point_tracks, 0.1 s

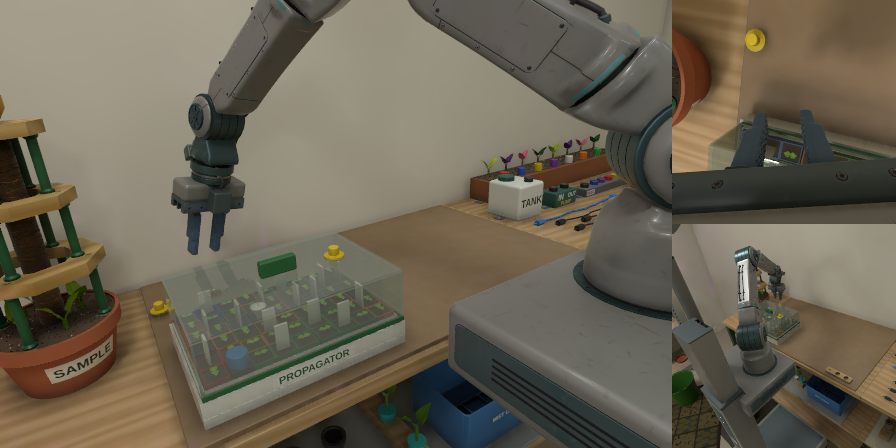R -233 37 750, -20 92 34, 71 -11 70, 31. Camera 1206, -7 -94 -34
0: (209.9, 179.1, 0.709)
1: (189.6, 246.0, 0.732)
2: (216.1, 242.0, 0.768)

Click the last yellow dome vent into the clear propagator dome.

0: (184.7, 190.7, 0.721)
1: (166.5, 256.1, 0.746)
2: (188.9, 247.8, 0.789)
